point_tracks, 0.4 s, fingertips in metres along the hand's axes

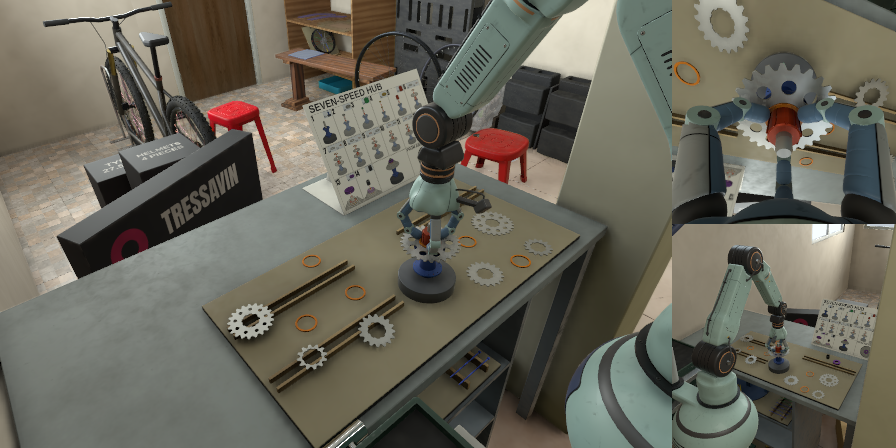R 185 36 880, 4 81 58, -90 28 -33, 34, tips 0 -26 133, 22 13 132, -21 12 132. Base. Camera 1490, -4 -81 -58
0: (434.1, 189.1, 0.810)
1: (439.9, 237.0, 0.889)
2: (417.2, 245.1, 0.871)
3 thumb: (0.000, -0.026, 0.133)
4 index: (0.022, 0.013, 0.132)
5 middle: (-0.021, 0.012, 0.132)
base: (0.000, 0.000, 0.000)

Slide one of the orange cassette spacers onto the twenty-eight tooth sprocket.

0: (434.1, 188.9, 0.810)
1: (440.9, 236.4, 0.890)
2: (416.0, 245.3, 0.870)
3 thumb: (0.000, -0.029, 0.132)
4 index: (0.025, 0.014, 0.132)
5 middle: (-0.024, 0.014, 0.132)
